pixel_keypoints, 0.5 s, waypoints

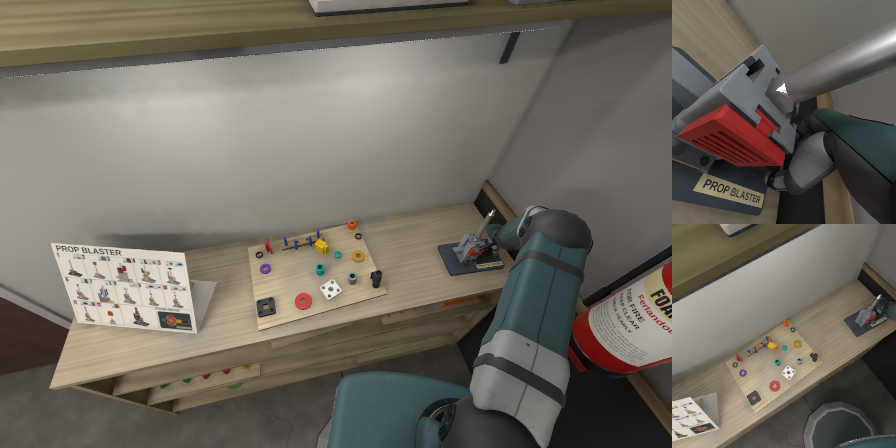R 568 82 1054, 33 63 70, 14 -77 62, 24, tips 15 20 124, 15 74 125, 7 43 74. Base. Head 11 51. Camera 927, 0 -63 -78

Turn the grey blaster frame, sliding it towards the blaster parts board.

R655506513654542515652530508t500503500i500498500m500500500 B500500500
